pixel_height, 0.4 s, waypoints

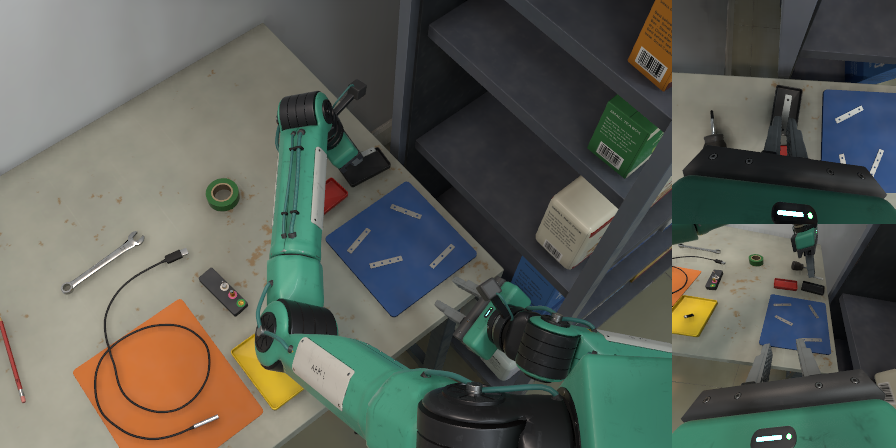R 156 1142 486, -51 59 63, 62 -26 74, 36. L 2 1217 801, 37 90 22, 51 0 -86, 9. Camera 1279, -2 88 47, 100 2 0

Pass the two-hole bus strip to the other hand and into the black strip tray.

R451295137 L355163033500501499491
